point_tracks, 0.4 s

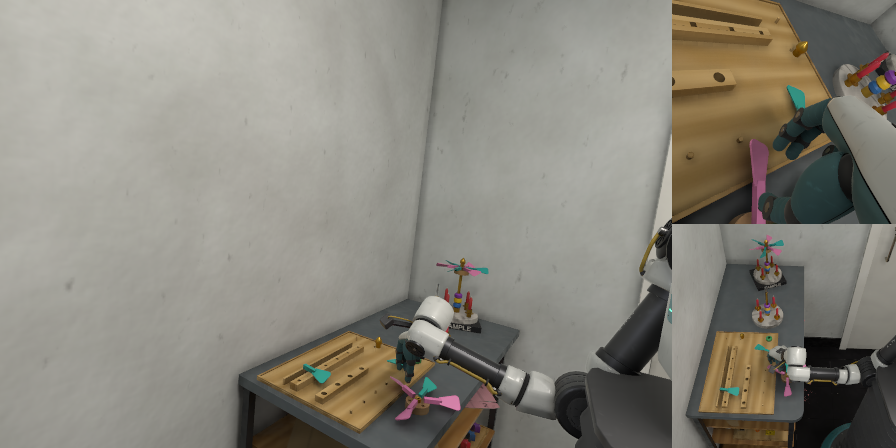R 178 379 1006, -9 98 16, -7 -17 98, 40, tips 15 19 124, 23 74 125, 6 74 125, -10 40 66, -21 39 60. Base. Camera 545, 9 -99 -12
0: (410.2, 326.4, 0.987)
1: (407.2, 376.7, 0.977)
2: (401.6, 364.1, 1.036)
3: (0.015, 0.019, 0.124)
4: (0.023, 0.074, 0.125)
5: (0.006, 0.074, 0.125)
6: (-0.010, 0.040, 0.066)
7: (-0.021, 0.039, 0.060)
base: (0.000, 0.000, 0.000)

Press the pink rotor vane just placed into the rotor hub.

0: (414.1, 328.2, 0.986)
1: (414.0, 379.2, 0.972)
2: (403.5, 367.3, 1.029)
6: (-0.010, 0.040, 0.067)
